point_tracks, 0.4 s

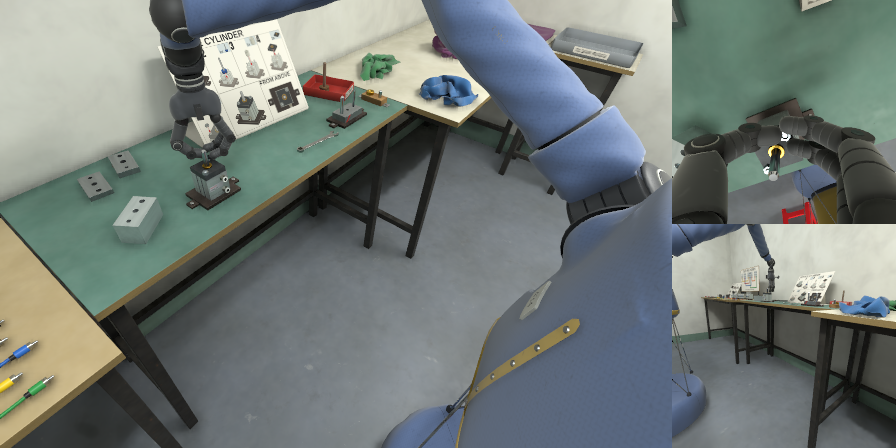R -328 -174 924, -5 72 69, 90 -27 34, 0, tips 0 -14 159, 15 4 156, -15 14 161. Base. Camera 1420, 4 -72 -69
0: (196.0, 110.4, 0.841)
1: (202.1, 155.3, 0.921)
2: (210.3, 153.6, 0.928)
3: (0.000, -0.014, 0.159)
4: (0.015, 0.004, 0.156)
5: (-0.015, 0.014, 0.161)
base: (0.000, 0.000, 0.000)

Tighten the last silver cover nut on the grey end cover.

0: (198.8, 110.9, 0.843)
1: (205.7, 153.9, 0.929)
2: (212.4, 155.7, 0.925)
3: (0.000, -0.002, 0.151)
4: (0.015, 0.001, 0.155)
5: (-0.015, 0.001, 0.154)
